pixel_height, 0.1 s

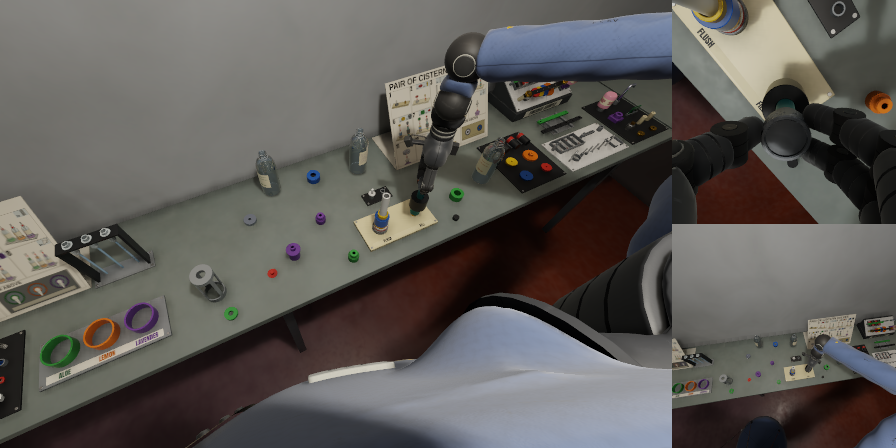R 255 712 608, 0 100 0, 25 0 97, 28, tips 0 -26 177, 15 24 178, -15 24 178. Base. Head -21 57. Camera 890, 0 84 54, 100 0 0

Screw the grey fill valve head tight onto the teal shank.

R424180178500499500485t500510497i500494498m500495498 B500500500 E501500
